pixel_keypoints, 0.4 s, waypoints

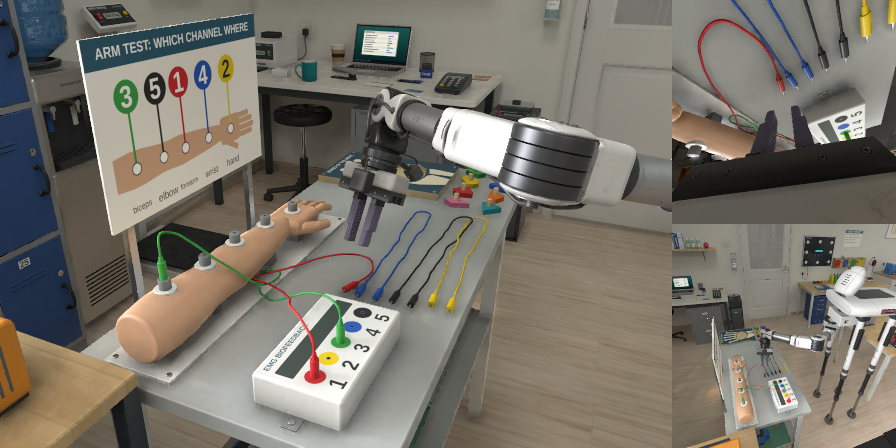R 38 22 997, -28 95 11, 73 29 -62, 21. Base. Camera 540, 0 -91 -42

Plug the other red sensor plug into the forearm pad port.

R533479526505570525522582526 B500500500
